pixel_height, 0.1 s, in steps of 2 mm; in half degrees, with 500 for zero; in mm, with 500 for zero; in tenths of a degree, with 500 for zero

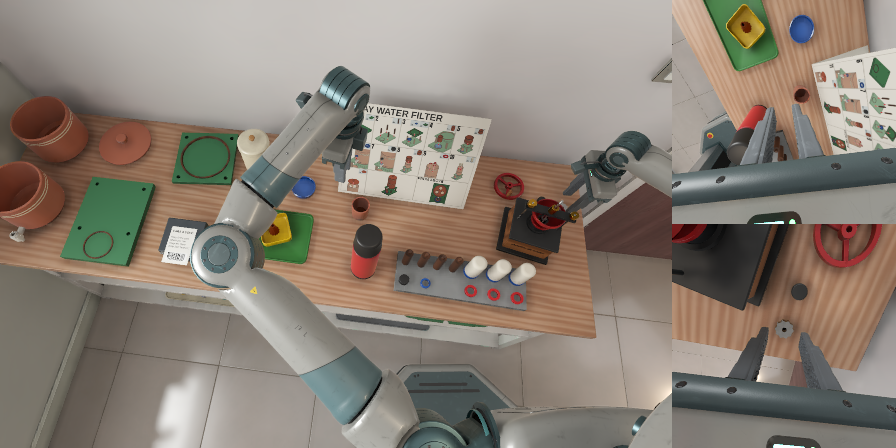R 673 1077 541, 0 100 0, 7 0 100, 46. L 15 827 492, 0 100 0, 33 0 95, 25. Base. Camera 1827, 0 92 40, 100 0 0

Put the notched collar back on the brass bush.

R565204362 L342170500500500500500 B500500500
